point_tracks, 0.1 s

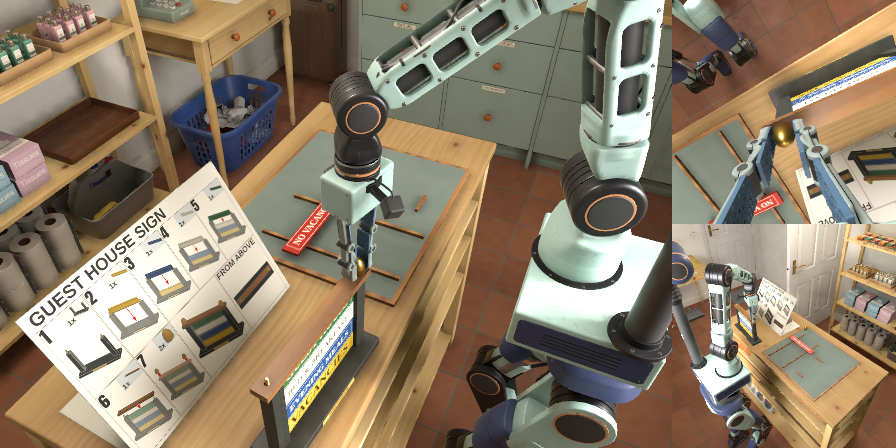R 33 60 903, 2 75 66, -66 51 -56, 25. Base. Camera 860, -1 -75 -66
0: (356.2, 202.0, 0.825)
1: (364.7, 252.9, 0.916)
2: (346.7, 268.2, 0.891)
base: (0.000, 0.000, 0.000)

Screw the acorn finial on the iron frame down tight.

0: (356.6, 201.7, 0.823)
1: (365.6, 257.0, 0.907)
2: (345.9, 262.9, 0.898)
